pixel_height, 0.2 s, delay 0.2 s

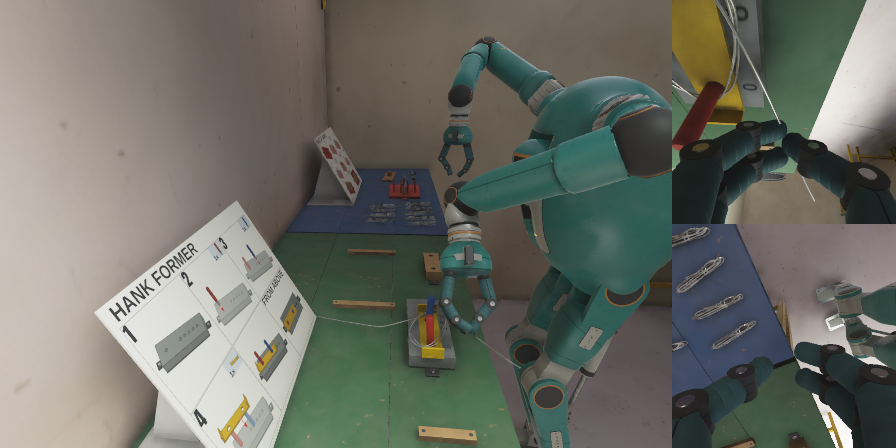R 380 304 1344, 0 100 0, 88 0 -47, 16, tips 0 -17 145, 12 16 147, -12 16 147. L 218 417 629, -7 80 -59, 99 0 -12, 0, tips 0 7 144, 12 -6 144, -12 -4 143. Base. Camera 494, -1 33 94, 100 3 0

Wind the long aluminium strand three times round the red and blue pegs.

R454170190500500500501t500500500i500500500m500500500 L472325072505473500500t500497499i500504498m500501500 B500500500
